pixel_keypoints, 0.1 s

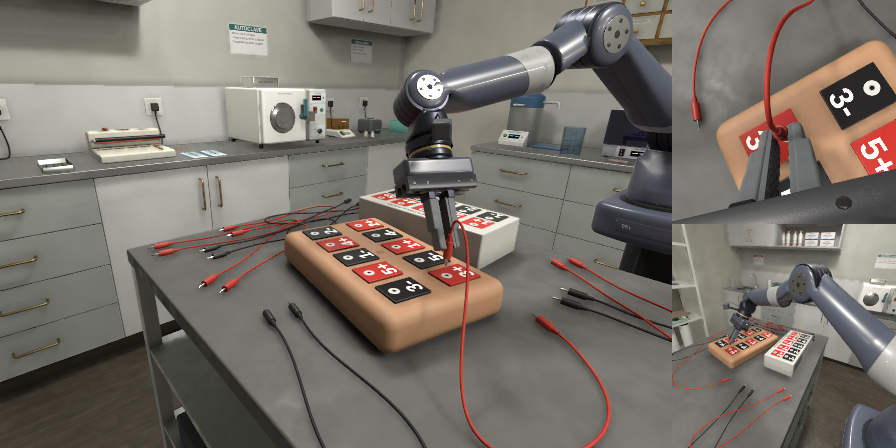R 158 25 548, 12 97 -19, -96 7 -27, 11. Base. Camera 1170, 2 -94 -34

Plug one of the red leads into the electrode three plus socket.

R595420504615535502602537507 B500500500
